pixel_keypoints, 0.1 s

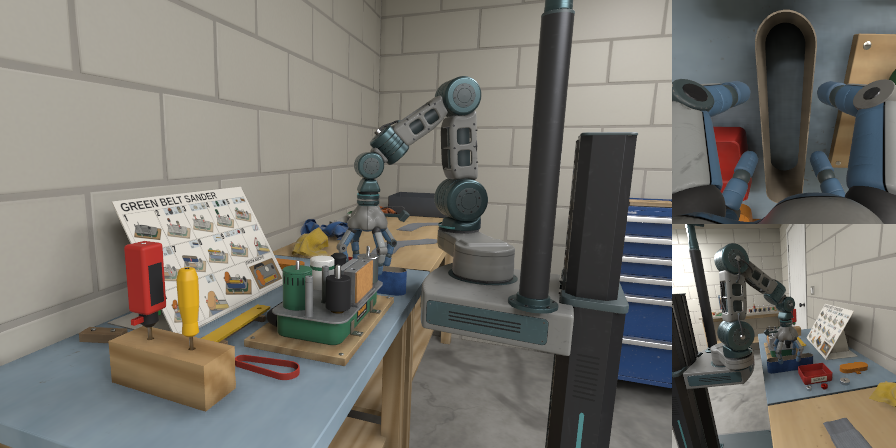R 84 106 1180, -1 99 16, -91 6 -41, 99, tips 0 -59 157, 59 0 158, 0 59 158, -59 0 158. Base. Camera 370, 1 -99 -17

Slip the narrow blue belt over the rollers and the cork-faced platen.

R531495501549558501510564501t500501501i500500501m500500500r500500500 B500500500
